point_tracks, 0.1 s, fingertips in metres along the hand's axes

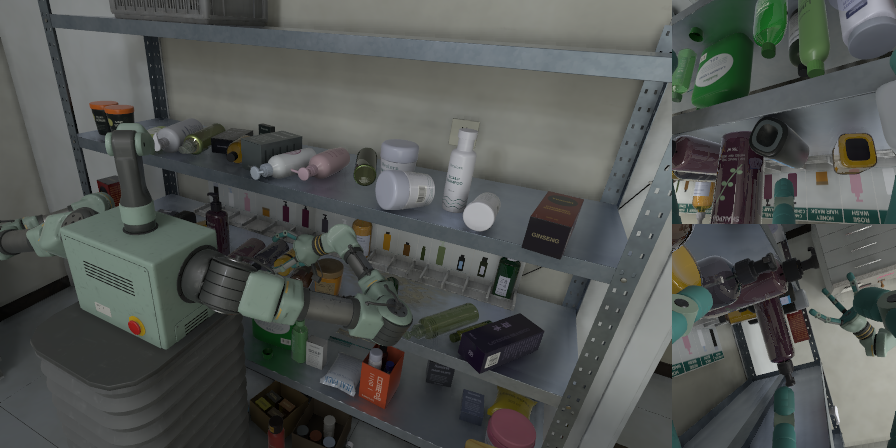R -169 105 1256, -79 27 55, -61 -42 -67, 103, tips 0 -61 147, 51 30 146, -51 30 146. L -644 99 1406, 38 65 66, -86 0 51, 142, tips 0 82 147, 71 -41 147, -71 -41 147. Base. Camera 1766, 5 -90 -44
0: (309.4, 247.7, 1.190)
1: (293.7, 264.0, 1.298)
2: (265.6, 249.3, 1.215)
3 thumb: (0.000, -0.061, 0.147)
4 index: (0.051, 0.030, 0.146)
5 middle: (-0.051, 0.030, 0.146)
10: (123.6, 229.2, 1.327)
11: (134.3, 250.7, 1.447)
12: (164.0, 252.4, 1.365)
13 thumb: (0.000, 0.082, 0.147)
14 index: (0.071, -0.041, 0.147)
15 middle: (-0.071, -0.041, 0.147)
base: (0.000, 0.000, 0.000)

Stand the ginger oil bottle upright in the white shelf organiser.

0: (311.7, 238.1, 1.240)
1: (297.2, 255.5, 1.347)
2: (270.8, 238.4, 1.274)
3 thumb: (0.000, -0.058, 0.147)
4 index: (0.051, 0.029, 0.146)
5 middle: (-0.051, 0.029, 0.146)
10: (123.4, 229.3, 1.327)
11: (134.2, 250.7, 1.447)
12: (163.8, 252.5, 1.365)
